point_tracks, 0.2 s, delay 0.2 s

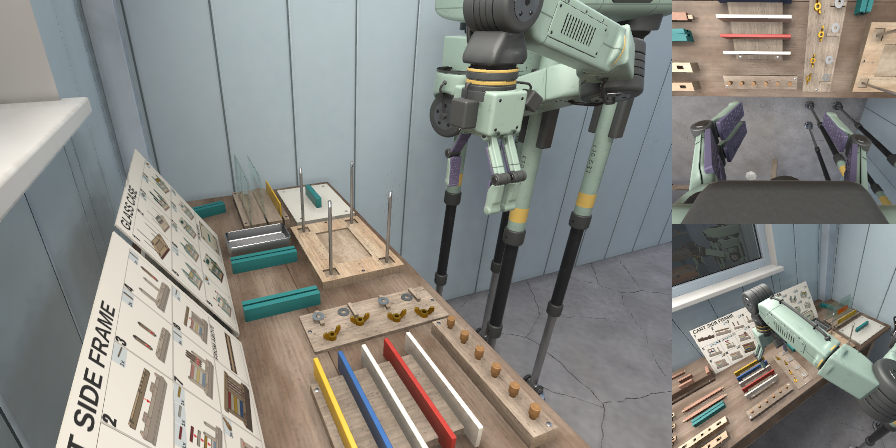R 204 -48 598, 1 89 45, -35 -41 84, 97. Base. Camera 1252, -1 -89 -45
0: (485.6, 107.8, 0.544)
1: (500.7, 205.8, 0.549)
2: (449.9, 178.1, 0.647)
base: (0.000, 0.000, 0.000)

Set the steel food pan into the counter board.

0: (416.4, 119.0, 0.617)
1: (429.8, 205.5, 0.622)
2: (393.8, 180.3, 0.720)
